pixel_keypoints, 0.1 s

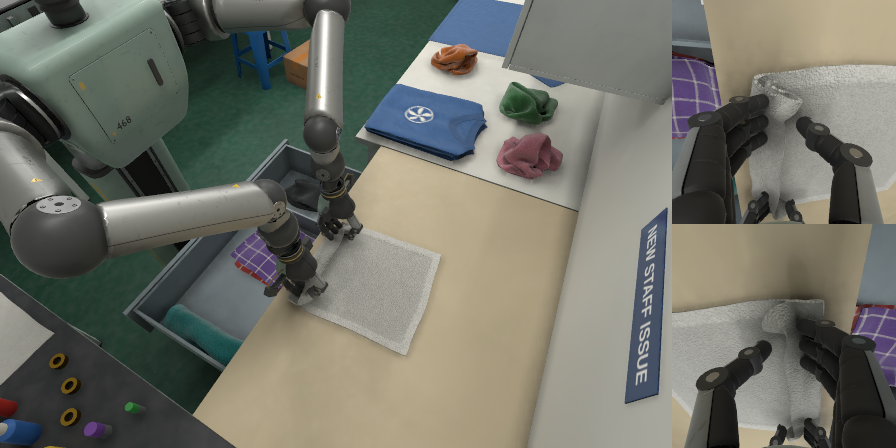R -65 151 858, 19 62 76, -85 -28 44, 28, tips 0 -22 145, 23 21 147, 0 24 147, -23 24 147. L 18 22 946, 16 65 75, 86 28 -43, 29, tips 0 22 145, 23 -24 146, 0 -24 146, -23 -25 147. Base. Camera 1592, -4 -59 -81

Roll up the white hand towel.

R457552503483600497464588503t500498499i500502499m500502500r500501500 L498464504516516498498508504t500503500i500498500m500496501r500498500 B500500500
